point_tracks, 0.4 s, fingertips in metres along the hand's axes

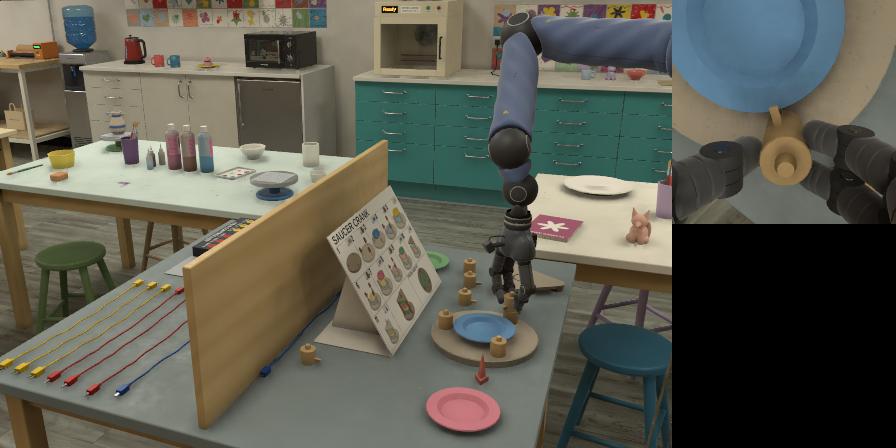R 411 172 1590, 2 94 34, -31 -31 90, 23, tips 0 -25 176, 15 21 178, -15 20 178. Base. Camera 786, -2 -94 -34
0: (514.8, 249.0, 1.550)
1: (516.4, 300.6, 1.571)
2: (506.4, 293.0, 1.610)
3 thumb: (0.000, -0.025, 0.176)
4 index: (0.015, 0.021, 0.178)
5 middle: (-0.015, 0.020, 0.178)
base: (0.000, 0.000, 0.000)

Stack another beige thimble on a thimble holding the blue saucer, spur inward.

0: (515.1, 247.6, 1.549)
1: (517.7, 300.1, 1.566)
2: (505.7, 291.0, 1.612)
3 thumb: (0.000, -0.030, 0.176)
4 index: (0.015, 0.026, 0.178)
5 middle: (-0.015, 0.025, 0.178)
